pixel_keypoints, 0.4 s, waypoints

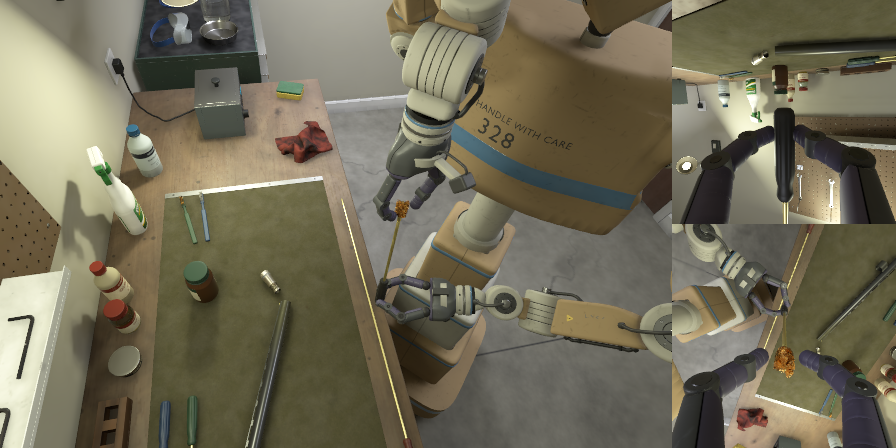R 103 -25 589, -3 60 80, -86 39 -33, 29, tips 0 -23 146, 0 22 146. L 100 154 824, -97 0 26, -15 80 -59, 13, tips 0 16 145, 0 -14 146. Camera 918, 5 -58 -81

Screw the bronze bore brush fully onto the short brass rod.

R583385500575468496558480504t500507500i500493500 L604610500545613504546600495t500474486i500540474
